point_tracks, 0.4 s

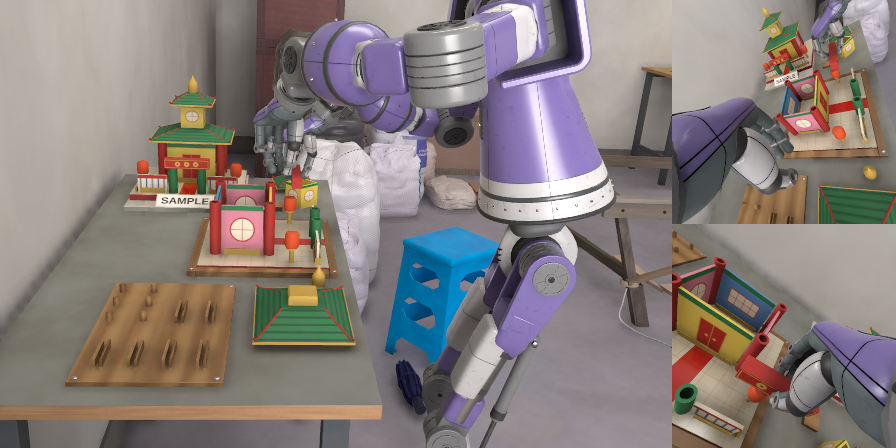R -91 -117 1616, -6 94 33, -100 -3 -9, 18, tips 15 30 124, 23 63 126, 6 63 125, -10 42 56. L -94 -97 1224, -5 94 34, 56 30 -77, 19, tips 15 -30 124, 23 -64 125, 7 -64 125, -10 -40 66. Base. Camera 1346, 5 -94 -33
0: (297.0, 119.8, 1.576)
1: (303.2, 172.1, 1.618)
2: (286.6, 171.5, 1.614)
3: (0.015, 0.030, 0.124)
4: (0.023, 0.063, 0.126)
5: (0.006, 0.063, 0.125)
6: (-0.010, 0.042, 0.056)
10: (282.2, 97.4, 1.183)
11: (286.4, 169.7, 1.209)
12: (274.9, 164.2, 1.239)
13: (0.015, -0.030, 0.124)
14: (0.023, -0.064, 0.125)
15: (0.007, -0.064, 0.125)
16: (-0.010, -0.040, 0.066)
base: (0.000, 0.000, 0.000)

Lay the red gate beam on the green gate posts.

0: (314.0, 127.4, 1.487)
1: (316.8, 182.5, 1.527)
2: (306.1, 182.2, 1.525)
3: (0.016, 0.039, 0.122)
4: (0.023, 0.059, 0.124)
5: (0.006, 0.060, 0.124)
6: (-0.010, 0.042, 0.057)
10: (282.2, 97.4, 1.183)
11: (286.4, 169.6, 1.208)
12: (274.9, 164.1, 1.239)
16: (-0.010, -0.040, 0.065)
